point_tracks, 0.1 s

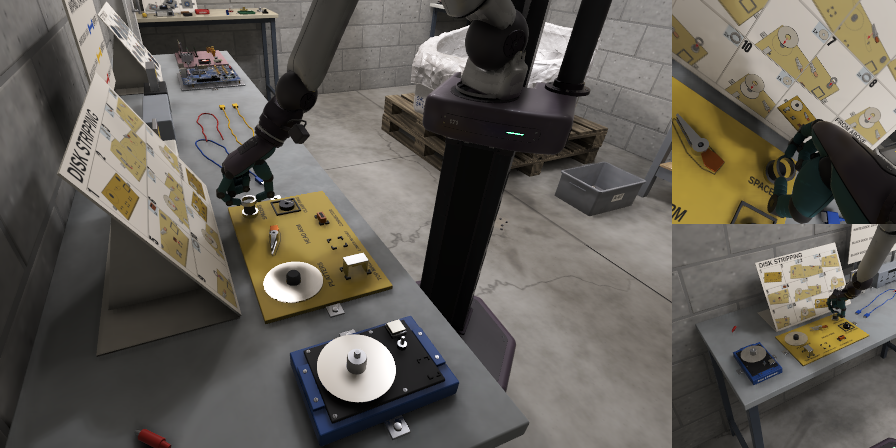R -175 -39 799, -2 83 56, -93 19 -31, 16, tips 17 24 106, 17 67 107, 6 44 68, -10 41 60, -21 40 54. Base. Camera 451, 2 -83 -56
0: (240.3, 147.5, 0.731)
1: (256.3, 202.0, 0.804)
2: (238.1, 205.2, 0.793)
3: (0.017, 0.024, 0.106)
4: (0.017, 0.067, 0.107)
5: (0.006, 0.044, 0.068)
6: (-0.010, 0.041, 0.060)
7: (-0.021, 0.040, 0.054)
base: (0.000, 0.000, 0.000)

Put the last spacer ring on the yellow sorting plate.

0: (241.3, 149.5, 0.733)
1: (256.6, 203.8, 0.806)
2: (239.6, 206.8, 0.795)
3: (0.016, 0.025, 0.106)
4: (0.017, 0.064, 0.106)
6: (-0.010, 0.042, 0.060)
7: (-0.021, 0.041, 0.054)
